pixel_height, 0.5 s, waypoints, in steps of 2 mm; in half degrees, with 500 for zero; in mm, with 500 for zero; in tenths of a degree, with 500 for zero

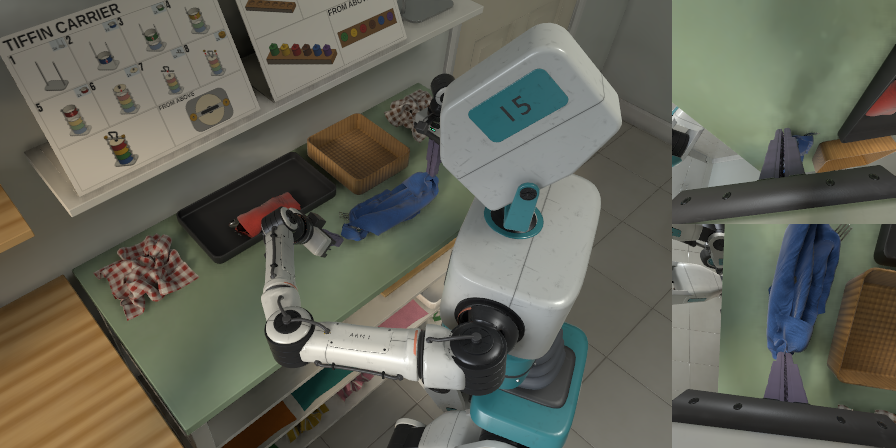R 268 1084 1190, 1 100 -1, -65 1 76, 2. L 5 1112 960, 47 74 48, -68 -4 73, 3. Base. Camera 1942, 0 74 67, 100 0 0

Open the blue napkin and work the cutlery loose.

R434175414500500500519 L335239415500500500497 B500500500
